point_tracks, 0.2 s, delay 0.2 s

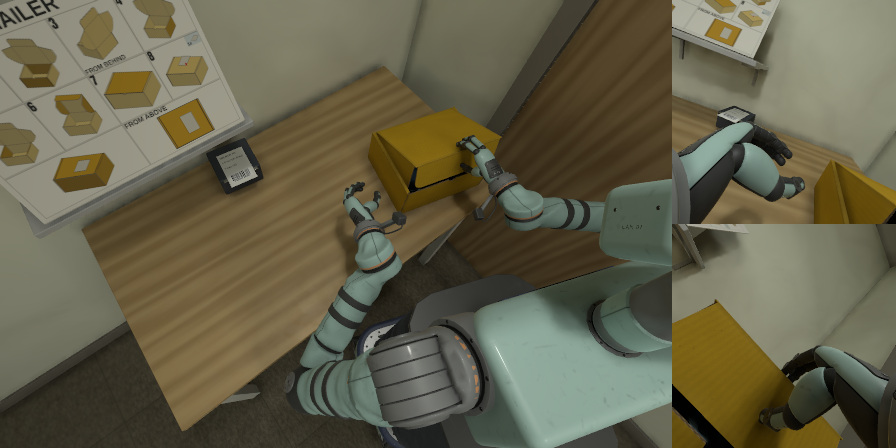R 317 -172 871, -32 -37 87, -26 -85 -45, 43, tips 13 11 105, 18 68 105, 3 66 106. L 76 -77 813, 43 -55 72, 88 45 -18, 26, tips 13 -20 105, 18 -59 106, 4 -59 105. Base. Camera 897, 3 -42 -91
0: (496.7, 164.8, 0.766)
1: (462.9, 165.8, 0.885)
2: (460.5, 142.1, 0.857)
3: (0.013, 0.011, 0.105)
4: (0.018, 0.068, 0.105)
5: (0.003, 0.066, 0.106)
10: (346.6, 217.5, 0.727)
11: (376.3, 194.2, 0.809)
12: (358.6, 185.6, 0.817)
13: (0.013, -0.020, 0.105)
14: (0.018, -0.059, 0.106)
15: (0.004, -0.059, 0.105)
base: (0.000, 0.000, 0.000)

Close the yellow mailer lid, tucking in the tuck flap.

0: (495.9, 166.2, 0.770)
1: (462.2, 165.4, 0.888)
2: (460.2, 142.6, 0.859)
3: (0.013, 0.012, 0.105)
4: (0.018, 0.067, 0.105)
5: (0.003, 0.064, 0.105)
10: (346.6, 217.4, 0.727)
11: (376.3, 194.1, 0.809)
12: (358.4, 185.5, 0.817)
14: (0.018, -0.060, 0.105)
